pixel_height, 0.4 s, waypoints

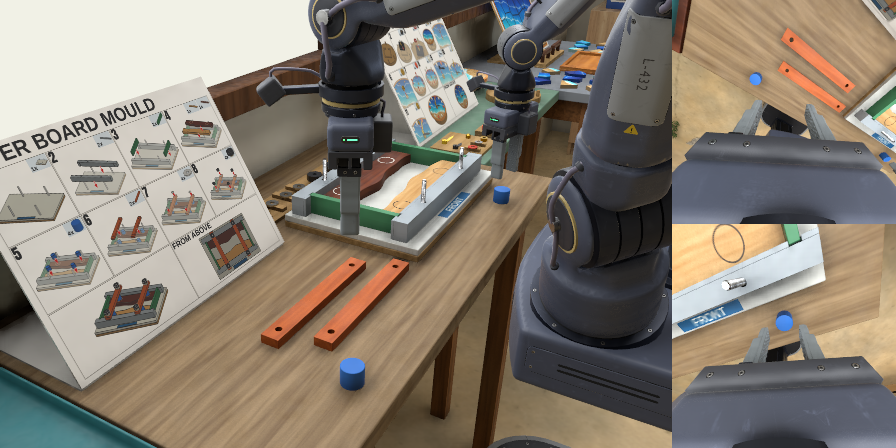R 318 446 1120, 0 100 0, 71 0 71, 43. L 17 322 675, 0 100 0, 3 0 100, 62. Base. Camera 515, 0 45 89, 100 0 0

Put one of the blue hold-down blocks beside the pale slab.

R501191020 L349210192500500500500 B500500500
